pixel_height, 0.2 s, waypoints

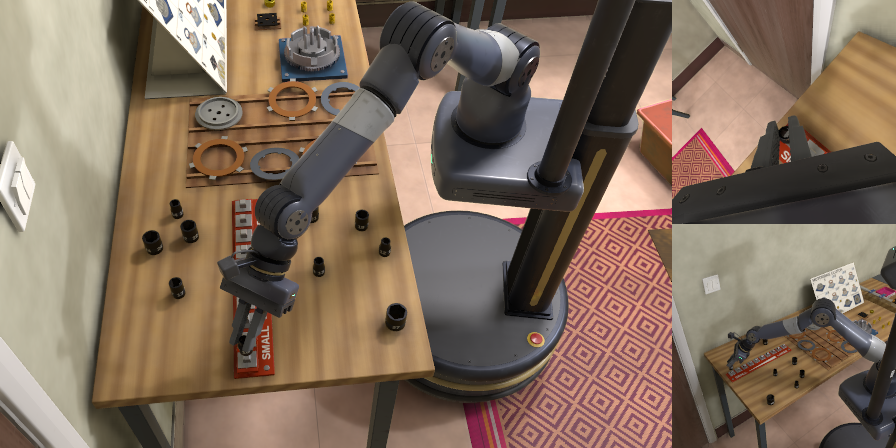R -140 954 511, -31 77 -56, -88 0 48, 14. Base. Camera 1045, 1 79 62, 100 -1 0

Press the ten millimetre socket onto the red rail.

R242339089500501500486 B500500500
